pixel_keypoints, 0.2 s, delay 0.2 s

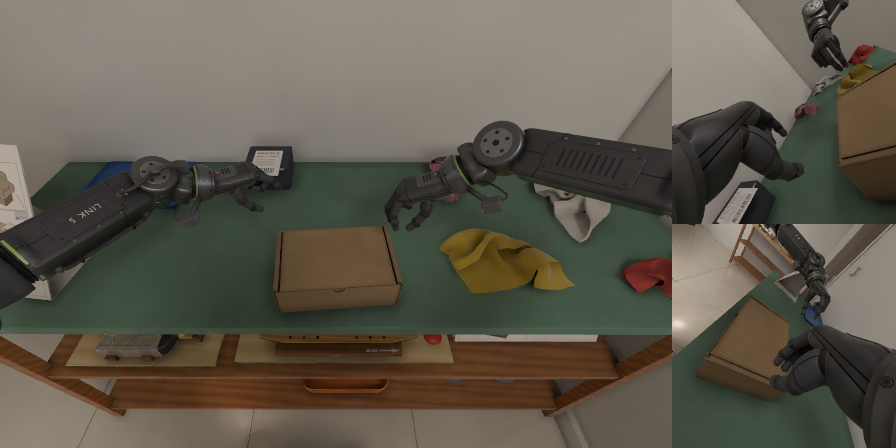R 125 1 567, -14 69 71, -98 -20 0, 12, tips 13 26 105, 20 51 106, 5 51 106, -8 33 55, -18 33 50. L -136 -53 620, 49 41 77, -73 67 11, 28, tips 13 -10 105, 13 -66 105, 5 -37 62, -8 -34 55, -18 -33 50. Base. Head 0 46. Camera 548, 0 -70 -72

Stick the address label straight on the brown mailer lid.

R616407535590485531577482522t500502500i500497500m500498499r500500500l500499500 L371422587420446582423418580t500498500m500500500r500500500l500501500 B500500500
